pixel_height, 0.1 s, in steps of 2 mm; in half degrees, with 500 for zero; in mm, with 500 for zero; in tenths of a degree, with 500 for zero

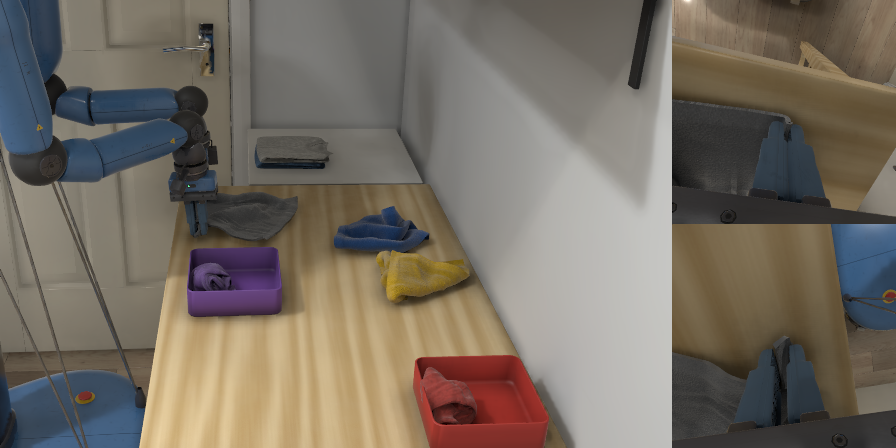R -267 787 1622, 8 100 1, -100 8 -2, 12. L -286 788 1794, 7 100 1, -14 0 99, 4. Base. Camera 1590, 1 43 90, 100 -3 0

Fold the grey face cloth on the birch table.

R198226401500500500508 L200194401500500500497 B500500500
